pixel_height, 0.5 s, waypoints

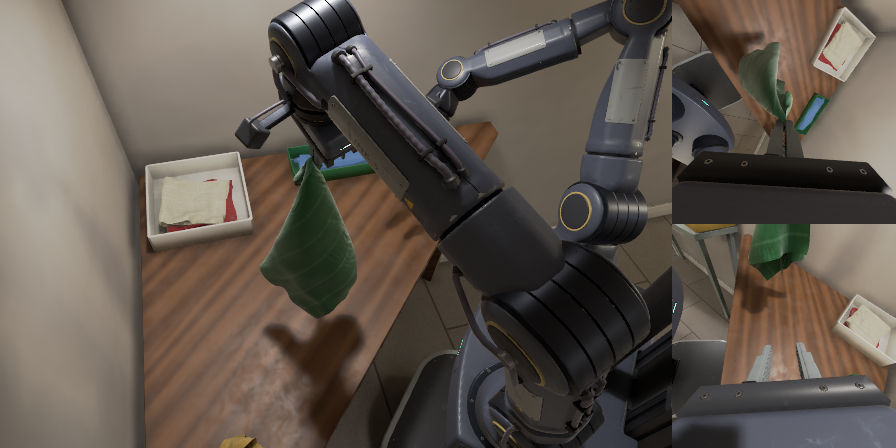R 139 691 684, -55 63 -55, -81 -26 52, 34. L -4 448 477, 2 94 34, -56 -27 79, 2. Base. Camera 889, 3 78 62, 100 -4 0

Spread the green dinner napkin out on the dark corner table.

R379177211467500509500 L318151442500528500501
